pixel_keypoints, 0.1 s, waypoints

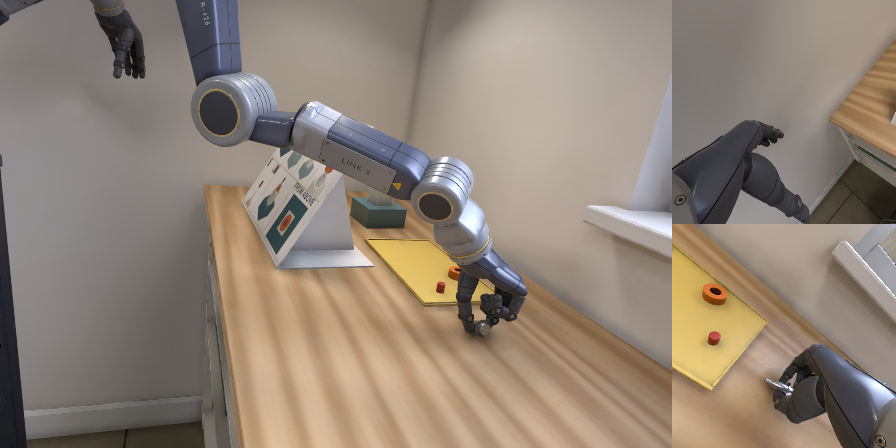R 213 151 707, -12 95 30, 95 2 32, 3, tips 16 35 122, 16 62 124, 7 44 70, -10 41 62, -21 40 56. L -466 -340 1062, -11 95 30, -1 30 -95, 96, tips 15 12 123, 21 -106 124, 4 -106 125, -13 -107 122, -28 -104 102. Base. Camera 1184, 12 -95 -30

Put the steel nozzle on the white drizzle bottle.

R658538500628650496651648504t499486502i499509502m500500503r500500503l500499504 L293188500 B500500500
